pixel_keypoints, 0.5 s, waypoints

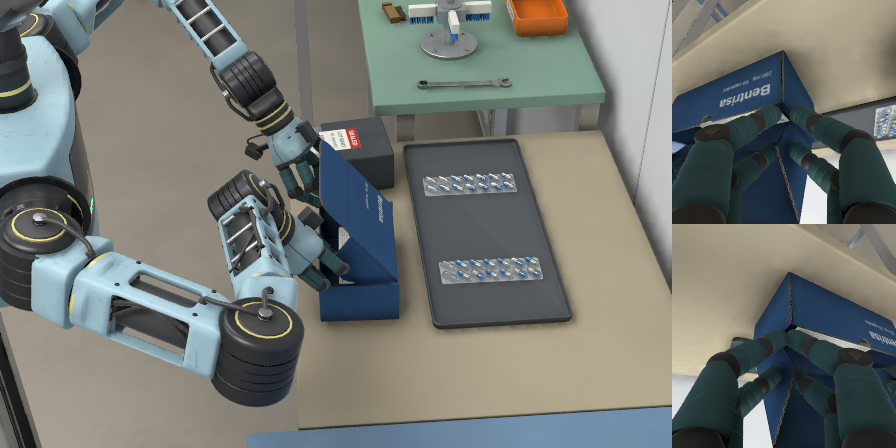R -8 70 1602, 53 44 72, -48 -54 69, 0, tips 19 -4 131, 19 9 130, -19 8 131, -19 -9 131. L -15 -49 1749, 55 78 31, 44 -58 69, 6, tips 19 12 130, 19 -10 131, -19 -11 131, -19 12 131. Base. Camera 1961, -3 -78 -63

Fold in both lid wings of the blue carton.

R448517500498578499489563501t500502499i500497499m500496498r500505498 L448363500496443502485463498t500505501i500493500m500494500r500506501 B500500500
